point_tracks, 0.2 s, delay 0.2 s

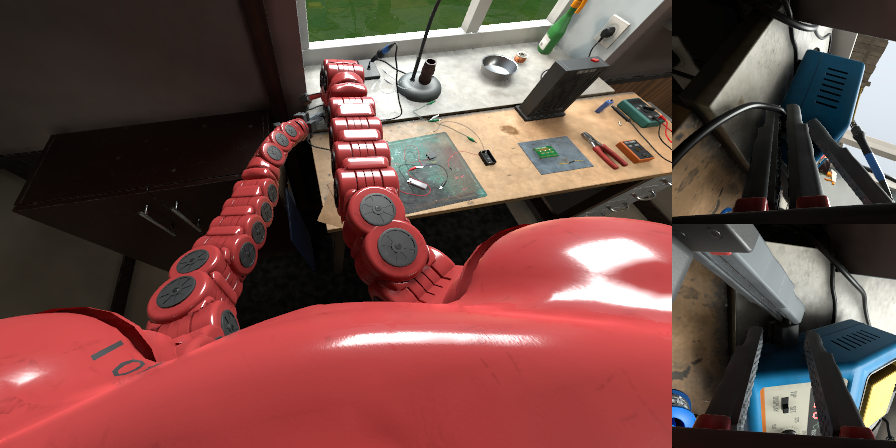R -35 -401 814, -15 -11 98, -14 -98 -13, 36. L -62 -398 830, 40 -61 68, -12 -77 -62, 4. Camera 591, 0 -45 -89
0: (329.4, 98.3, 0.697)
1: (326.4, 120.8, 0.818)
2: (324.1, 104.6, 0.811)
10: (302.0, 125.8, 0.748)
11: (317.6, 112.1, 0.822)
12: (318.7, 119.1, 0.837)

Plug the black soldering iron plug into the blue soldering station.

0: (329.4, 98.3, 0.696)
1: (326.4, 120.8, 0.818)
2: (324.1, 104.7, 0.811)
10: (302.0, 126.7, 0.750)
11: (317.2, 110.4, 0.820)
12: (319.0, 121.7, 0.844)
